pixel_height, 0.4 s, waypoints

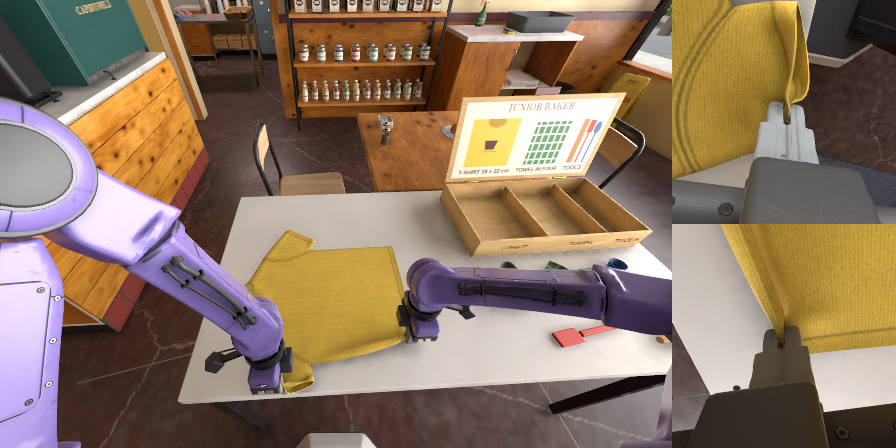R 179 628 239, 1 100 -9, -5 9 99, 4. L -127 626 138, 1 98 -20, 5 -20 -98, 3. Base. Head 0 46. Camera 654, 0 72 70, 100 0 0

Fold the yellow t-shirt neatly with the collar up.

R415353026493500500496 L272407028488500499497 B500500500
